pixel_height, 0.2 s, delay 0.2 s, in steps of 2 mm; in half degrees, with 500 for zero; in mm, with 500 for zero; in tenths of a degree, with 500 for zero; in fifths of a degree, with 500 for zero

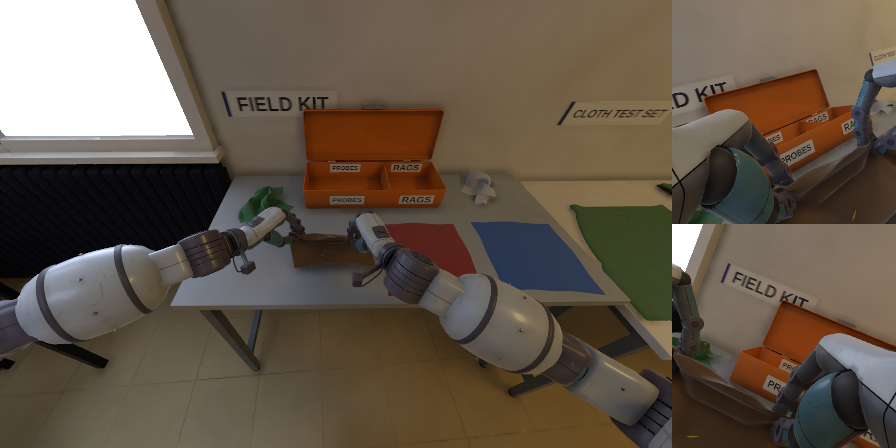R 54 522 462, -27 83 49, -10 -53 84, 0, tips 22 51 152, 30 69 154, 6 66 153. L -115 520 469, 47 82 32, -31 50 -81, 0, tips 22 -53 152, 31 -71 155, 6 -67 153. Base. Head 0 45. Camera 1447, 0 71 71, 100 0 0

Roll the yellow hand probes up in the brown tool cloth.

R354237462506500500500t501509497i499492497m500498499 L295235463506500500500t501491497i499511496m500501500 B500500500
